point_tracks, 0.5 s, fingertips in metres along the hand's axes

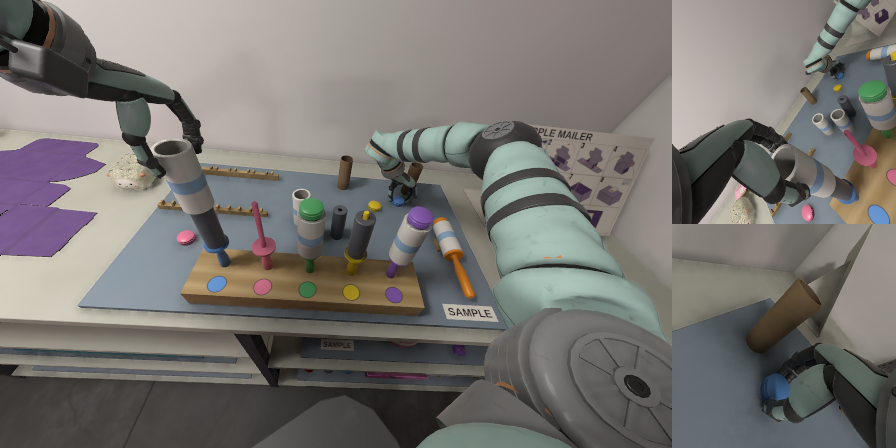R 200 -79 729, -10 68 73, 100 8 6, 33, tips 12 17 104, 18 63 105, 4 63 105. L -206 -89 294, -7 66 74, -28 70 -66, 47, tips 13 -8 104, 18 -67 105, 3 -67 105. Base. Head -29 37. Camera 1305, 10 -68 -73
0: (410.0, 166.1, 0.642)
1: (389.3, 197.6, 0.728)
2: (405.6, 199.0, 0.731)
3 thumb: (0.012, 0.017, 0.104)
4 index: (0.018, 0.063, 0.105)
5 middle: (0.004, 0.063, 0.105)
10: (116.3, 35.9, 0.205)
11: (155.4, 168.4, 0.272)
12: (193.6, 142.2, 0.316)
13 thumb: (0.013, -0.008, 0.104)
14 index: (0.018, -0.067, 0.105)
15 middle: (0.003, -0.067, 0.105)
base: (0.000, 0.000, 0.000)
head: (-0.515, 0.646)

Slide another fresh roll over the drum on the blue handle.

0: (410.0, 166.1, 0.642)
1: (391.5, 197.8, 0.728)
2: (403.3, 198.8, 0.730)
3 thumb: (0.013, 0.021, 0.104)
4 index: (0.018, 0.061, 0.105)
5 middle: (0.004, 0.061, 0.105)
10: (105.2, 8.7, 0.191)
11: (149.1, 154.2, 0.260)
12: (187.8, 130.2, 0.301)
13 thumb: (0.013, -0.013, 0.104)
14 index: (0.017, -0.066, 0.105)
15 middle: (0.003, -0.066, 0.105)
